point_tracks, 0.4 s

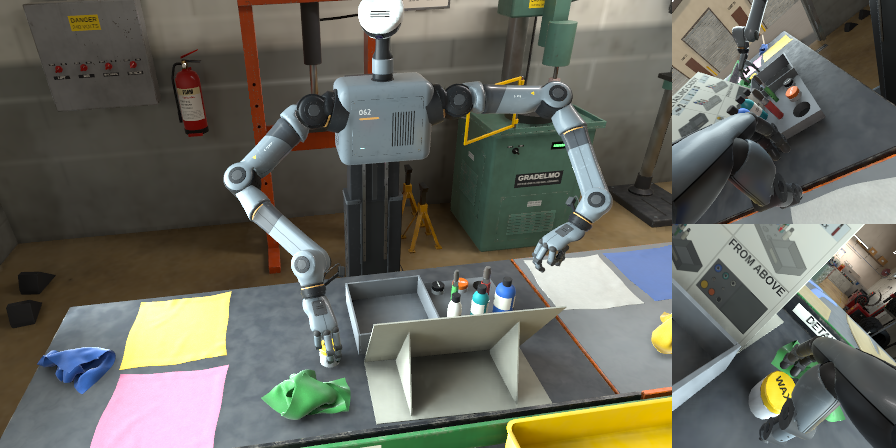R -20 316 1267, 3 87 50, 29 47 -83, 76, tips 17 0 124, 28 93 125, 6 93 125, -13 40 66. L 626 116 1432, 4 87 49, 95 -18 24, 44, tips 17 -16 124, 26 -77 125, 6 -77 124, -13 -41 66. Base. Camera 1782, -4 -87 -50
0: (325.8, 308.6, 1.207)
1: (322.4, 332.5, 1.307)
2: (332.7, 357.5, 1.227)
3: (0.017, 0.000, 0.124)
4: (0.028, 0.093, 0.125)
5: (0.006, 0.093, 0.125)
6: (-0.013, 0.040, 0.066)
10: (555.4, 227.3, 1.373)
11: (557.2, 260.4, 1.440)
12: (538.7, 264.8, 1.424)
13: (0.017, -0.016, 0.124)
14: (0.026, -0.077, 0.125)
15: (0.006, -0.077, 0.124)
16: (-0.013, -0.041, 0.066)
base: (0.000, 0.000, 0.000)

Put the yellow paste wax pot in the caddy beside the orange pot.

0: (325.8, 308.6, 1.207)
1: (323.1, 334.2, 1.301)
2: (332.0, 355.5, 1.233)
3: (0.017, 0.008, 0.124)
4: (0.028, 0.085, 0.125)
5: (0.006, 0.085, 0.125)
13: (0.016, -0.016, 0.124)
14: (0.027, -0.076, 0.125)
